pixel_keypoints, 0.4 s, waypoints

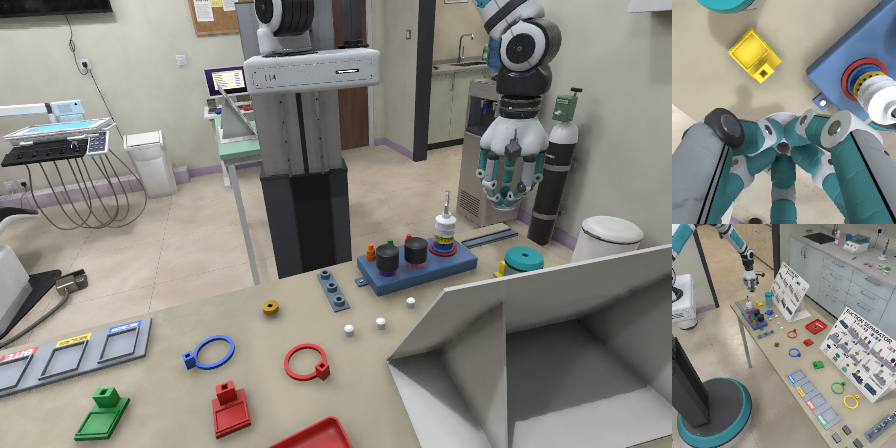R 315 -51 652, 8 87 48, -18 -46 87, 11, tips 0 -14 146, 13 -4 146, 7 11 145, -9 11 146, -13 -4 145. Base. Camera 1319, -7 -87 -48

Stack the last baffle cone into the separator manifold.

R623331528618430535614424519t500510495i488504493m493490493r509488492l512503493 B500500500
